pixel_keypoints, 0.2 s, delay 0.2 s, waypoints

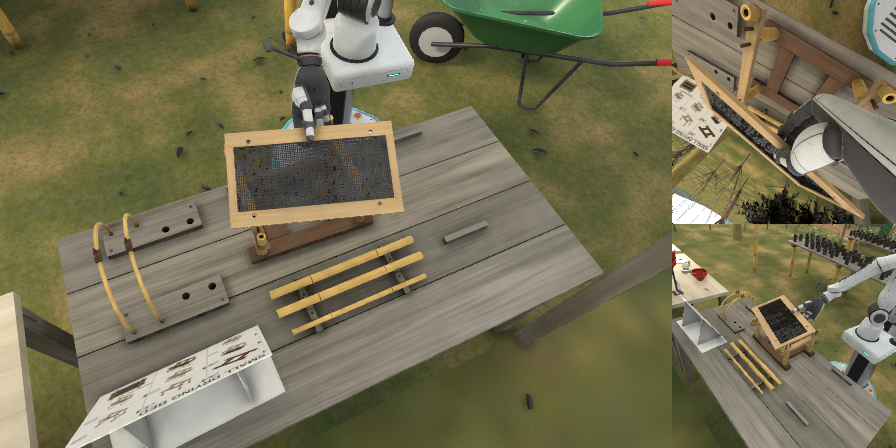R -69 -227 1125, 19 88 -44, -17 47 87, 4, tips 22 56 176, 33 83 177, 9 79 176, -15 61 79, -31 59 72. Base. Camera 1189, 6 -49 -87

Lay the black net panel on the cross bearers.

R452318524464359524464365517t497521492i499494498m499491496r500501500l501500500 B500500500
